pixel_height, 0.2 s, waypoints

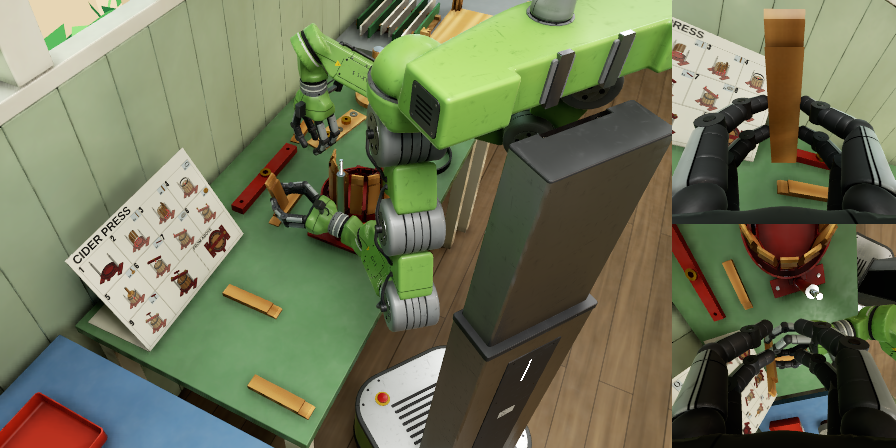R -46 880 1082, 1 100 0, 74 0 -67, 21, tips 18 -19 146, 18 18 147, -18 19 147, -18 -19 146. L -133 1011 1029, -87 -9 48, 48 -35 80, 27, tips 18 21 146, 18 -22 146, -18 -21 146, -18 22 146. Base. Camera 1228, 0 73 68, 100 0 0

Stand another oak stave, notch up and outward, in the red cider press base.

R299149352499501501501t500500501i500501500m500500500r500500500 L291194232471519512485t500491497i500513496m500512497r500489497 B500500500
